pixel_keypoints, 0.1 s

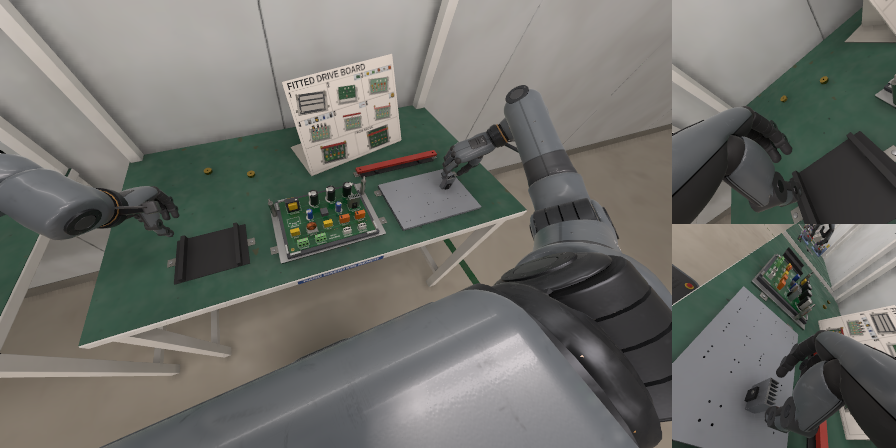R 380 -168 732, -5 41 91, -99 8 -10, 23, tips 17 19 123, 26 74 125, 6 44 75, -13 40 67. L -387 -3 518, 0 55 83, 31 79 -53, 35, tips 17 -21 124, 26 -72 125, 6 -72 125, -13 -40 66. Base. Head -21 56. Camera 578, 0 -56 -83

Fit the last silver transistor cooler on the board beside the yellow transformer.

R634389517618426514608427515t500500500i500500500m500500500r500500500 L294443500t500499500i500501500m500501500r500500500 B500500500 E500500
